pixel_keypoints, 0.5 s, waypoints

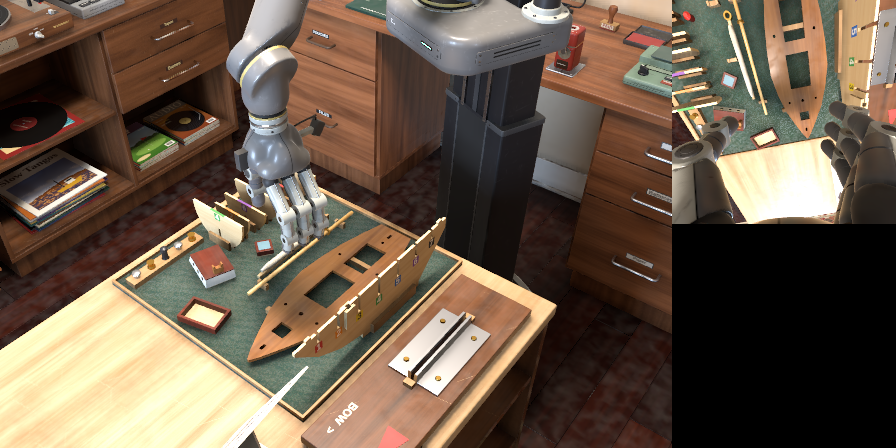R -95 -15 1232, 5 79 61, 59 47 -66, 119, tips 0 -75 176, 30 67 178, 0 67 178, -30 67 178. Base. Camera 1806, -2 -76 -64

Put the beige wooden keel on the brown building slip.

R510439492495513478539545502t500517500i500477500m500477500r500477500 B500500500
